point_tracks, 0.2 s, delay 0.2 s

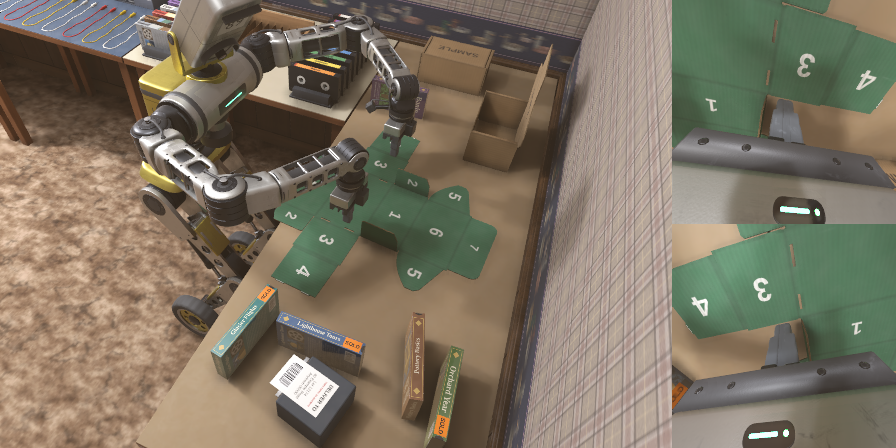R 30 -18 1235, -2 64 77, 48 -67 57, 0. L 169 -210 1411, -5 68 73, 47 -63 61, 0. Base. Camera 1009, 4 -66 -75
0: (348.7, 182.6, 1.142)
1: (344.8, 218.7, 1.229)
2: (348.5, 213.4, 1.240)
10: (399.4, 115.6, 1.323)
11: (394.8, 148.6, 1.417)
12: (392.1, 152.3, 1.405)
base: (0.000, 0.000, 0.000)

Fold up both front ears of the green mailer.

0: (305.2, 179.7, 1.157)
1: (303.3, 216.3, 1.241)
2: (307.4, 211.3, 1.253)
10: (371.9, 101.1, 1.379)
11: (369.5, 133.2, 1.475)
12: (366.6, 136.7, 1.463)
